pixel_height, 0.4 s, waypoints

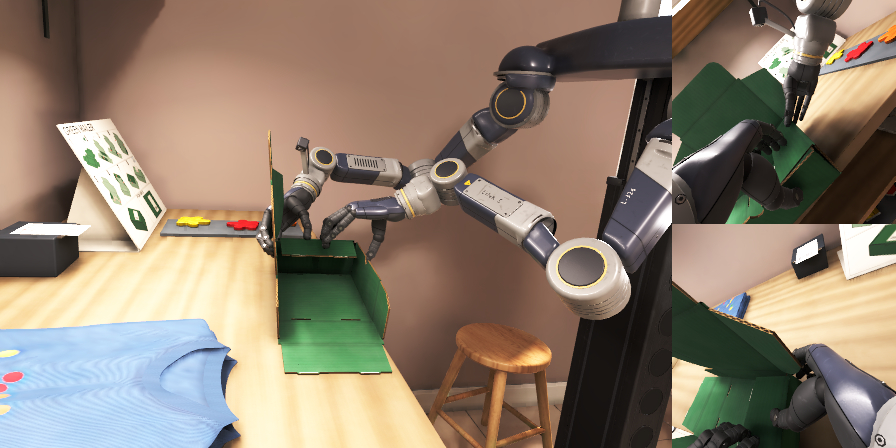R -75 253 917, 30 48 -82, -93 35 -14, 59, tips 9 13 124, 21 87 126, 4 87 125, -12 87 122, -28 89 109. L 39 261 886, -38 92 -4, 92 37 -12, 66, tips 15 -6 124, 21 -87 125, 4 -87 125, -12 -87 122, -28 -89 109. Base. Camera 331, 2 23 97, 100 -7 0

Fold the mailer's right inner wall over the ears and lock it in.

R289236077503467503502t504495500i500500500m500496500r500500500l500500500 L345250068500500500496t501497501i499501500m500500500r500500500l500500500 B500500500
